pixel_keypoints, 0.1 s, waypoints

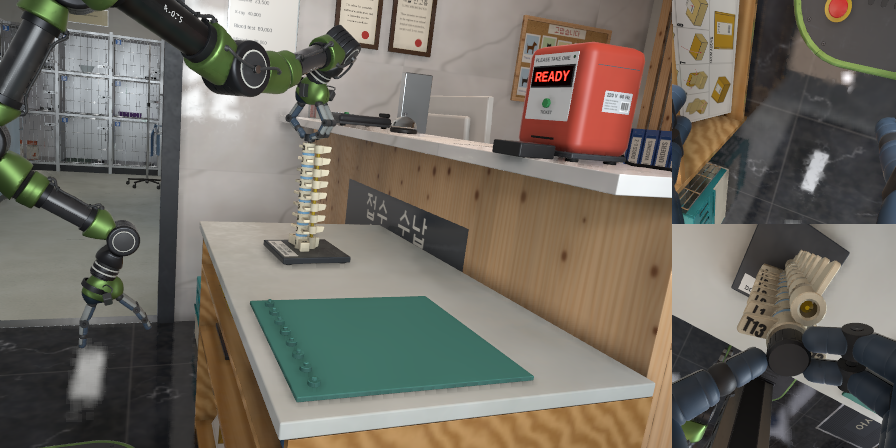R -69 -212 1342, -9 97 20, 84 18 -51, 21, tips 0 -19 129, 12 20 131, -12 19 131. L -533 260 1293, 13 94 31, -89 24 -38, 126, tips 0 75 145, 12 -74 147, -12 -74 147. Base. Camera 1118, 9 -97 -21

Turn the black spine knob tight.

R476299500468371498476373503t500511493i500491495m500491495 L266592499248674500311645499 B500500500
